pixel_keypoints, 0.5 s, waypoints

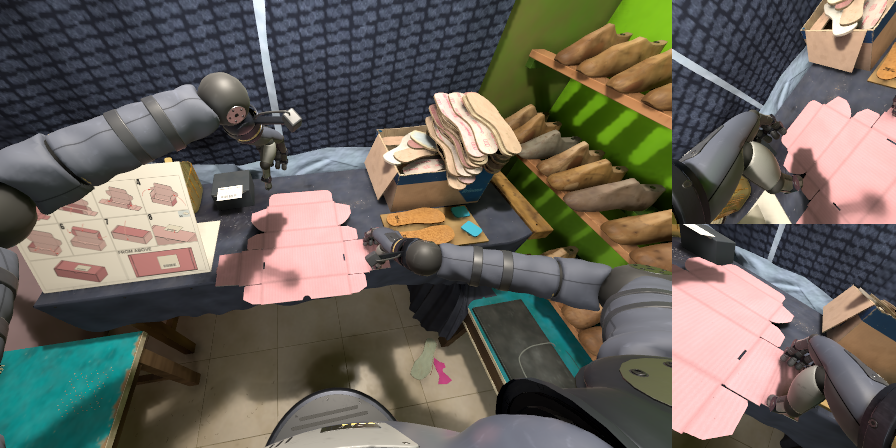R 100 85 720, -23 53 81, -20 -85 50, 57, tips 15 11 124, 21 82 125, 4 82 125, -12 83 122, -27 85 109. L -144 -118 595, -4 72 69, -20 67 -71, 70, tips 15 -4 124, 21 -89 125, 4 -89 125, -12 -90 122, -28 -92 108. Base. Head -10 50. Camera 1376, 0 -64 -76

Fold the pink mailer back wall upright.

R553529484536562515531528489t500501500i500501501m500501500r500501500l500500500 L453323540451415532464386536t500500500i500500500m500500500r500500500l500501500 B500500500
